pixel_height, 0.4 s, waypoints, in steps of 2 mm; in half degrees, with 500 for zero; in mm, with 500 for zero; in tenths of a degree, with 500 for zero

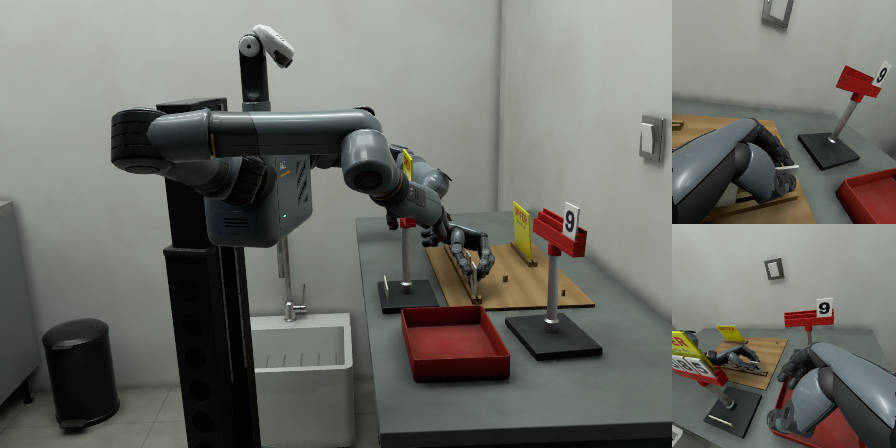R 118 298 1088, -13 70 70, 99 15 3, 40, tips 17 18 124, 26 75 125, 6 75 124, -15 75 121. L 277 459 1295, -1 61 -79, -100 0 2, 7, tips 17 -34 123, 24 -56 125, 6 -58 124, -13 -57 121. Base. Camera 1384, -1 26 97, 100 5 0

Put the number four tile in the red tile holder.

R410224543500500500499t500501500i500499500m500499500r500499500 L474266465500500500493t500500500i500503499m500506500r500505500 B500500500
